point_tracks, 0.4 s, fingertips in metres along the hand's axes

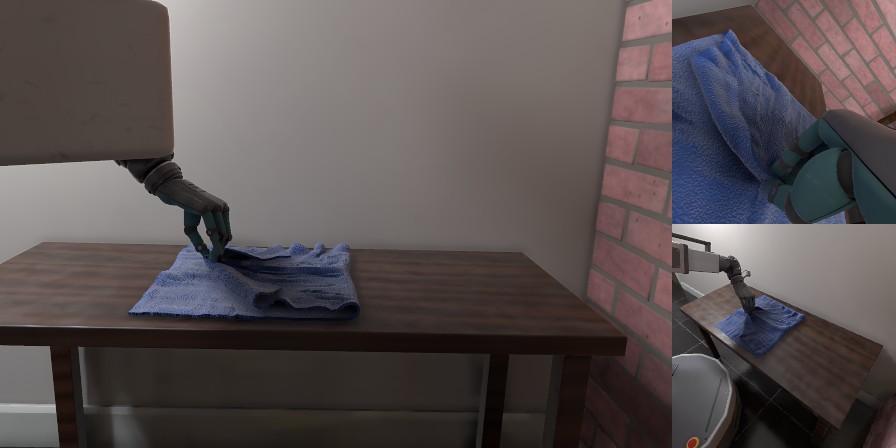R -211 52 933, 10 99 7, 98 -9 -16, 0, tips 18 43 120, 22 57 121, 5 52 120, -13 61 119, -28 78 107. Camera 310, 3 -97 -23
0: (202.3, 183.1, 0.925)
1: (205.0, 254.3, 0.935)
2: (216.2, 253.4, 0.932)
3 thumb: (0.018, 0.043, 0.120)
4 index: (0.022, 0.057, 0.121)
5 middle: (0.005, 0.052, 0.120)
6 ring: (-0.013, 0.061, 0.119)
7 little: (-0.028, 0.078, 0.107)

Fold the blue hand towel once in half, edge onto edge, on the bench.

0: (199.0, 180.2, 0.923)
1: (202.1, 251.5, 0.934)
2: (213.3, 250.5, 0.931)
3 thumb: (0.019, 0.049, 0.118)
4 index: (0.021, 0.048, 0.118)
5 middle: (0.005, 0.048, 0.118)
